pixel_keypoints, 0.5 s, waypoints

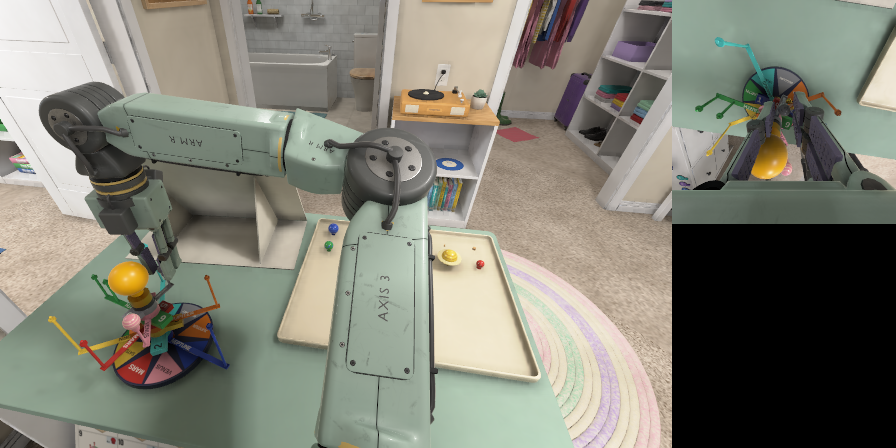R -297 67 522, 0 80 61, 100 -1 2, 23. Base. Camera 532, 0 -79 -61

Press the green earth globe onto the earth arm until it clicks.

R312442453321538459356538459 B500500500
